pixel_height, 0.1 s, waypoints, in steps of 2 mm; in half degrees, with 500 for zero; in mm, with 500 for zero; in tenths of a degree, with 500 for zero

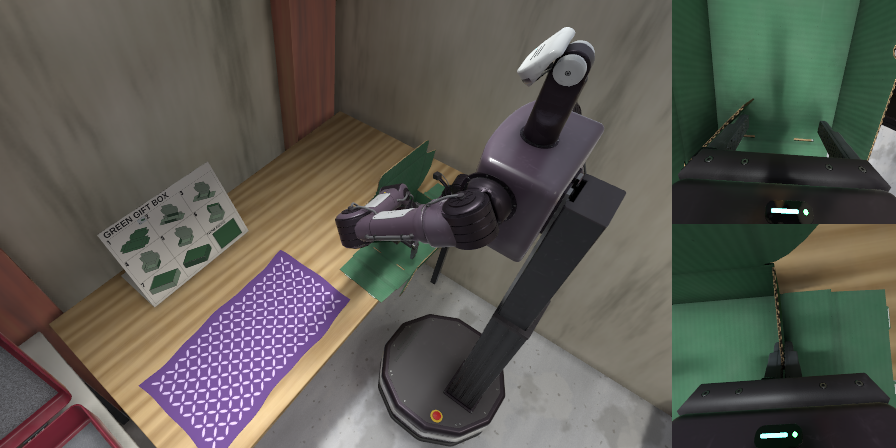R 395 1275 1130, -29 92 27, 68 0 73, 3. L 246 1247 930, 7 99 7, 72 0 -69, 100. Base. Camera 2073, 1 77 64, 100 -1 0

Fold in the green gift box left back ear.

R431211394500500501502 L399242413497501503500 B500501500
